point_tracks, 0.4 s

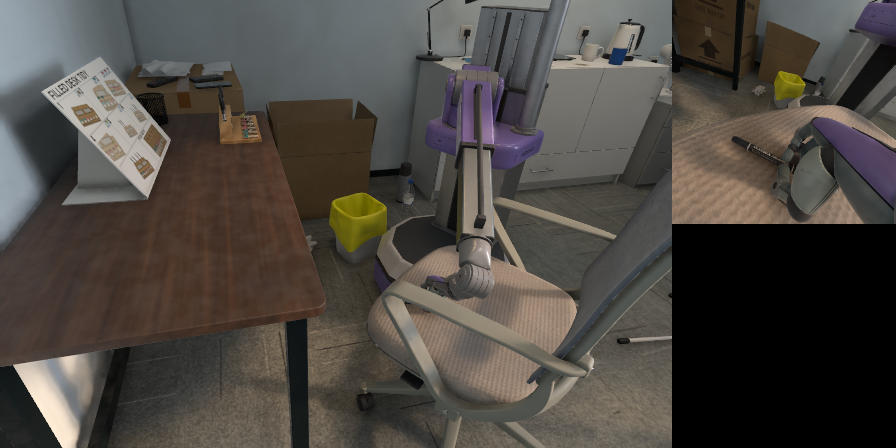R 240 226 1102, -34 79 51, 4 -53 85, 0, tips 18 38 103, 20 56 103, 6 32 75, -8 29 69, -16 30 60. Base. Camera 1229, 3 -85 -52
0: (442.1, 273.1, 1.041)
1: (422.2, 307.2, 1.094)
2: (421.1, 302.2, 1.111)
3: (0.018, 0.038, 0.103)
4: (0.020, 0.056, 0.103)
5: (0.006, 0.032, 0.075)
6: (-0.008, 0.029, 0.069)
7: (-0.016, 0.030, 0.060)
base: (0.000, 0.000, 0.000)

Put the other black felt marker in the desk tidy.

0: (443.4, 265.2, 1.030)
1: (423.2, 300.1, 1.082)
2: (422.1, 295.1, 1.099)
3: (0.018, 0.043, 0.101)
4: (0.020, 0.050, 0.099)
5: (0.007, 0.032, 0.071)
6: (-0.008, 0.028, 0.064)
7: (-0.016, 0.030, 0.058)
